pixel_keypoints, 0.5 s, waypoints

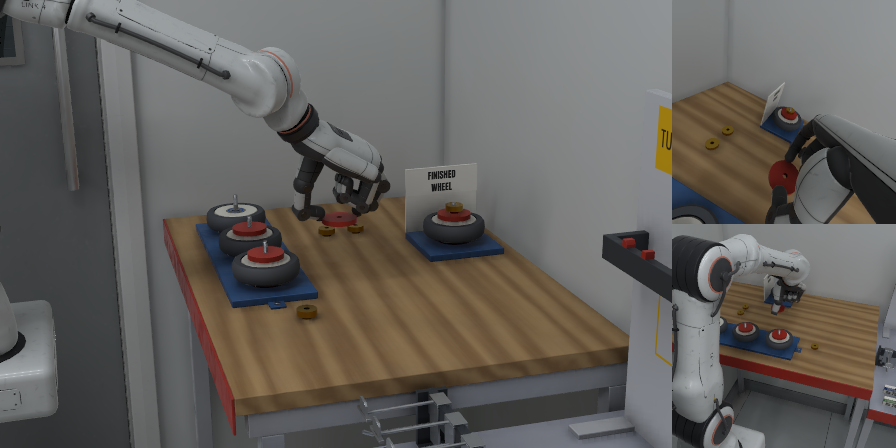R 4 -8 1717, -6 85 53, 95 -11 29, 27, tips 23 34 155, 24 99 157, 9 64 89, -14 60 80, -31 59 73. Base. Camera 590, -2 -95 -30

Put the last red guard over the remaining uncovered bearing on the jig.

R426358581409455574424449577t501511496i502489496m500500500r500500500l501500500 B500500500
